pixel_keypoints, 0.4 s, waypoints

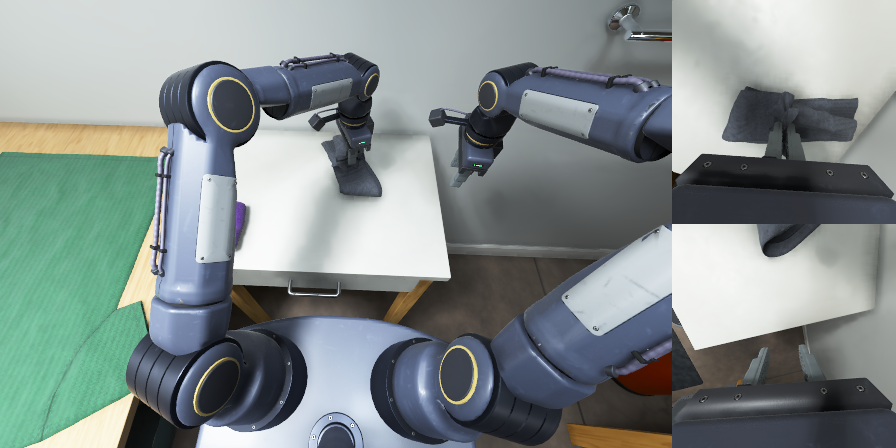R 265 -114 667, 0 40 92, 16 -90 40, 42. L 38 -168 770, 0 50 87, -31 -82 47, 5. Base. Head 3 60. Camera 1445, 0 -49 -87

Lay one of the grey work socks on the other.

R642367500 L516349545512398537516405543 B500500500
